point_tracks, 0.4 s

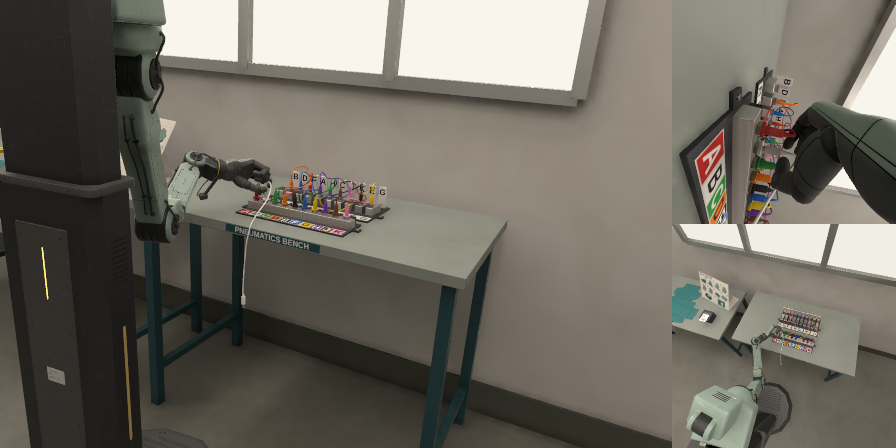R -223 -120 1808, 89 46 -2, 26 -46 85, 7, tips 22 38 129, 24 75 130, 8 53 91, -13 48 80. Base. Camera 1400, 7 -95 -31
0: (237.3, 170.8, 1.811)
1: (267.3, 188.8, 1.797)
2: (270.2, 185.6, 1.820)
3: (0.022, 0.038, 0.129)
4: (0.024, 0.075, 0.130)
5: (0.008, 0.053, 0.091)
6: (-0.013, 0.048, 0.080)
base: (0.000, 0.000, 0.000)

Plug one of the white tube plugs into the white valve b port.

0: (237.3, 170.9, 1.811)
1: (267.6, 188.4, 1.800)
2: (269.9, 186.0, 1.817)
3: (0.022, 0.042, 0.129)
4: (0.024, 0.070, 0.130)
5: (0.008, 0.052, 0.090)
